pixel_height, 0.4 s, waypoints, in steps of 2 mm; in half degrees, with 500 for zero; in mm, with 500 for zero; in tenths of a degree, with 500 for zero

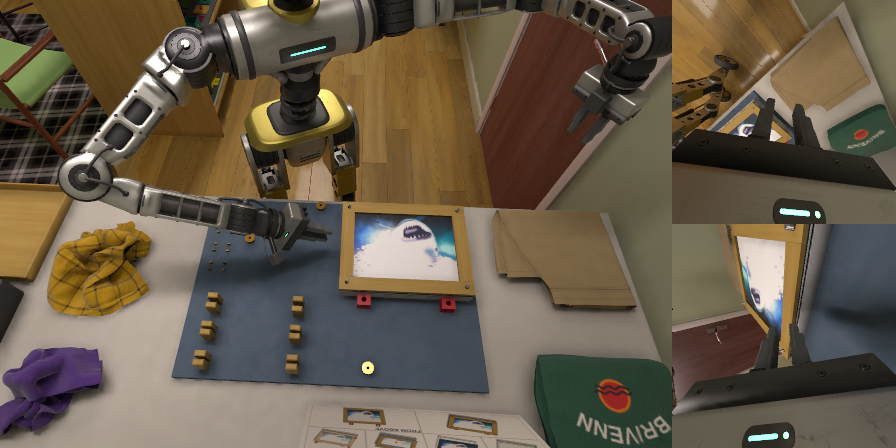R -30 823 470, 83 54 13, -50 83 -25, 16. L 507 597 584, 0 100 0, 55 0 -83, 26. Base. Camera 1726, 0 86 52, 100 0 0

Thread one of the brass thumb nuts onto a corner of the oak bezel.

R307235449448457528500 L581131564 B500500500
